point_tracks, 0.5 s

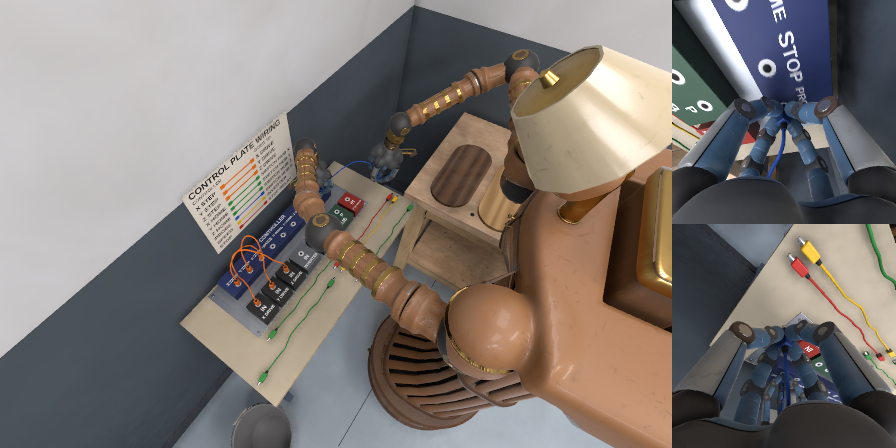R 177 -202 1421, -19 55 82, -61 59 -54, 9, tips 0 -14 178, 16 0 178, 0 15 178, -14 0 178. L -67 -147 1456, 16 45 88, -98 -5 20, 10, tips 0 15 178, 15 0 179, 1 -15 178, -15 -1 178. Base. Camera 1221, -1 -54 -84
0: (385.3, 155.5, 1.323)
1: (378.3, 173.8, 1.429)
2: (374.6, 177.4, 1.413)
3: (0.000, -0.014, 0.178)
4: (0.016, 0.000, 0.178)
5: (0.000, 0.015, 0.178)
6: (-0.014, 0.000, 0.178)
10: (313.8, 173.6, 1.350)
11: (316.3, 189.3, 1.459)
12: (323.1, 189.5, 1.452)
13: (0.000, 0.015, 0.178)
14: (0.015, 0.000, 0.179)
15: (0.001, -0.015, 0.178)
16: (-0.015, -0.001, 0.178)
base: (0.000, 0.000, 0.000)

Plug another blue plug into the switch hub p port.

0: (385.2, 155.6, 1.323)
1: (377.7, 174.4, 1.426)
2: (375.1, 176.8, 1.416)
3: (0.000, 0.010, 0.162)
4: (-0.014, 0.000, 0.157)
5: (-0.003, -0.018, 0.154)
6: (0.012, 0.000, 0.161)
10: (313.9, 174.1, 1.352)
11: (314.4, 189.7, 1.463)
12: (325.0, 190.0, 1.453)
13: (0.000, 0.027, 0.178)
14: (0.027, -0.001, 0.179)
15: (0.000, -0.027, 0.179)
16: (-0.026, 0.000, 0.178)
